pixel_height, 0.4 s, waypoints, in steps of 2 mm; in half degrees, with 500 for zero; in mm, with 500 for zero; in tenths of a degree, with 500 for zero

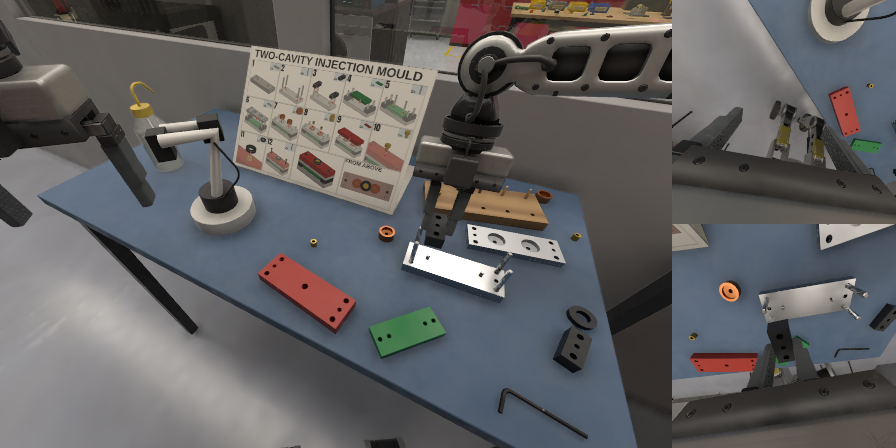R 158 289 286, -9 97 -25, 94 0 -34, 25. L -269 182 211, 0 100 0, 97 0 26, 110. Base. Camera 1253, 0 71 70, 100 0 0

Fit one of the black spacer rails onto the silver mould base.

R424219476500509500475 B500500500
